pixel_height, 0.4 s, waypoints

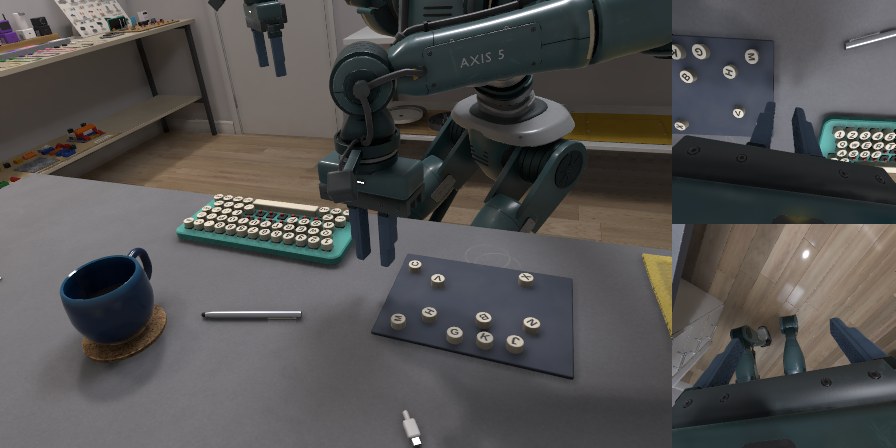R -157 198 984, 0 100 0, -41 0 91, 110. L 15 322 454, 0 100 0, -84 0 55, 23. Base. Camera 385, -5 52 85, 99 10 0

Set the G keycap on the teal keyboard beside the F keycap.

R271064186 L424285053499422500500 B499500500
